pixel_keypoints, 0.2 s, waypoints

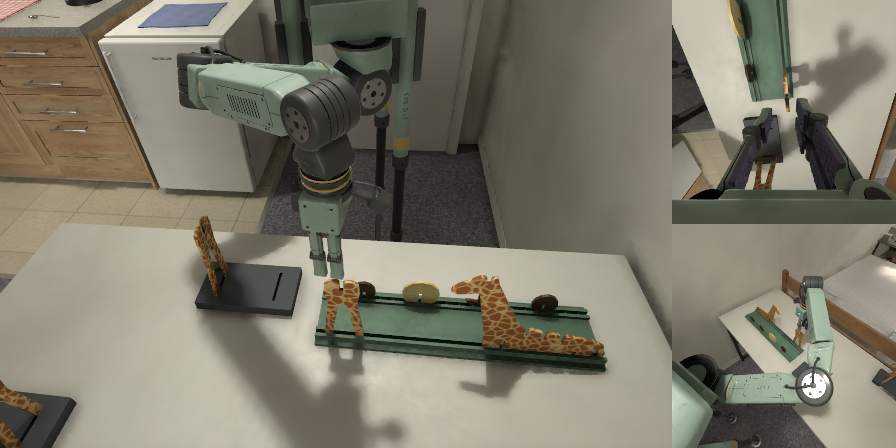R -6 51 640, 5 72 69, -23 68 -69, 30. Base. Camera 704, -5 -72 -69

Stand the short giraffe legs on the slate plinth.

R500470503506539503501576502
